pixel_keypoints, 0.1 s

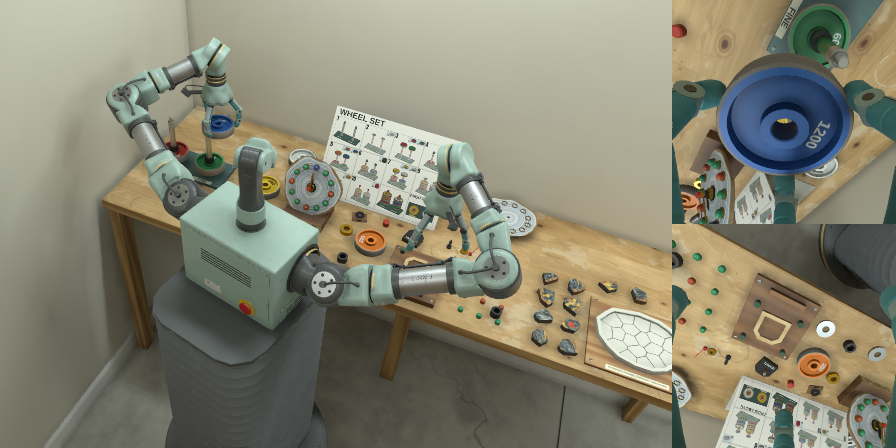R 250 25 1575, -9 71 70, -91 -34 23, 142, tips 0 -82 147, 71 41 147, -71 41 147. L -365 -311 1926, -9 71 70, -64 -58 51, 93, tips 0 56 147, 48 -26 147, -47 -26 147. Base. Camera 1409, 10 -71 -70

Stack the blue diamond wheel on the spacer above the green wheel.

R608461500628530500568497500t500500500i500500500 L382300500375337498391361502t500486499i475509496m525510496 B500501509
